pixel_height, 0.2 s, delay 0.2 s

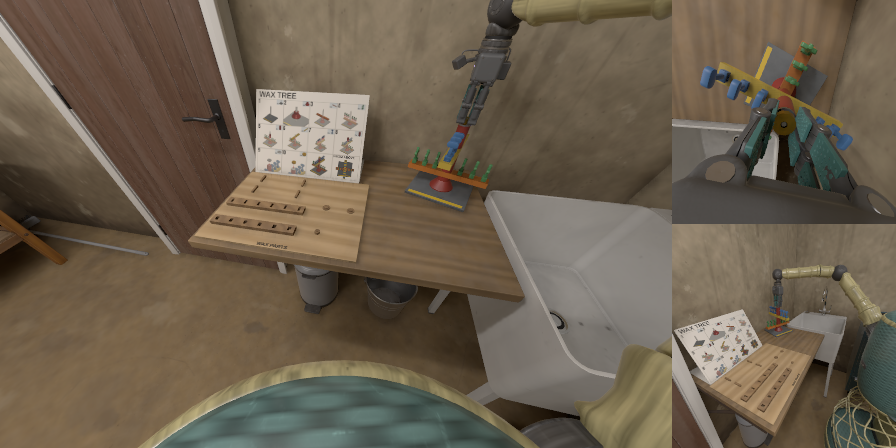R 383 221 687, 0 100 0, 40 0 92, 25. Base. Camera 476, 0 69 72, 100 0 0

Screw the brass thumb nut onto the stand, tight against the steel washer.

R467114257500502500513 B500500500
